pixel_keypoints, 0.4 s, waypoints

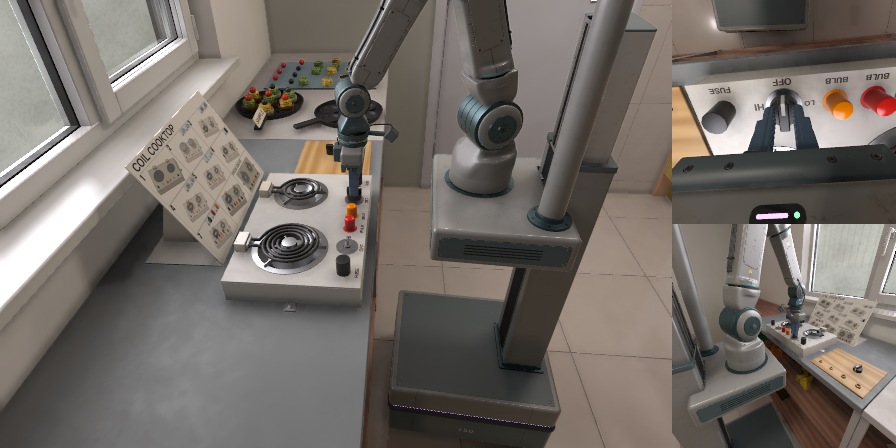R 44 -87 1067, 5 80 60, -12 60 -79, 19. Base. Camera 668, -4 -80 -60

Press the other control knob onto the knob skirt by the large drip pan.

R515365496 B500500500
